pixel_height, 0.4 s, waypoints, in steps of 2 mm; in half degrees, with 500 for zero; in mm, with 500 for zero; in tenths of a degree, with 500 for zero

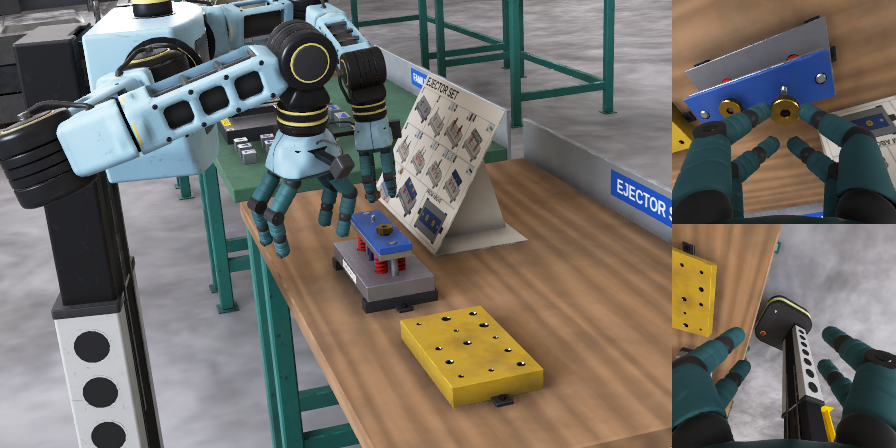R -72 404 1107, -8 99 12, -81 0 -58, 70, tips 19 -44 131, 19 43 131, -19 43 131, -19 -43 131. L 38 535 1651, 8 100 -1, 8 0 100, 23, tips 18 20 131, 19 -19 131, -19 -12 129, -19 11 129. Base. Camera 1521, -3 34 94, 100 8 0

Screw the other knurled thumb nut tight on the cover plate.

R304230559500500500501t500500500i500500500m500500500r500499500 L380194488500501500484t500495499i500509498m500499500r500500500 B500499501
